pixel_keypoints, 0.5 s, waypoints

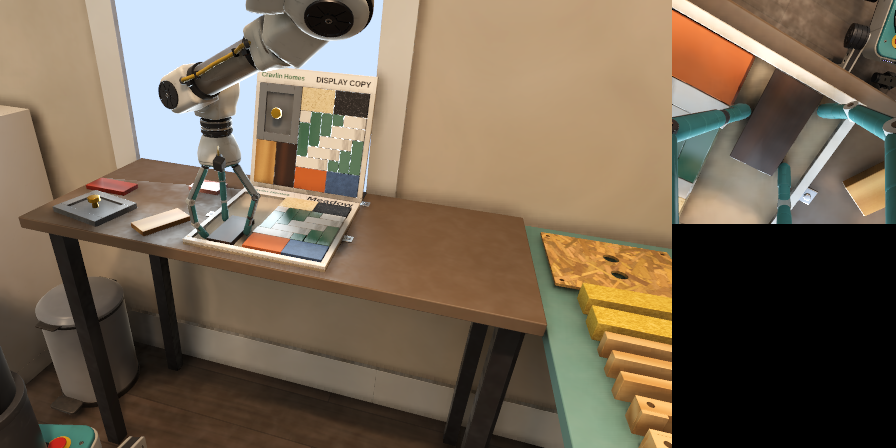R -235 5 946, -3 89 46, -96 -16 23, 81, tips 0 -47 200, 41 24 200, -40 24 199. Base. Camera 477, 5 -88 -47

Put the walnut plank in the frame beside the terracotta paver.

R380420500413500493374499497t500500500i500500500m500500500 B500500500
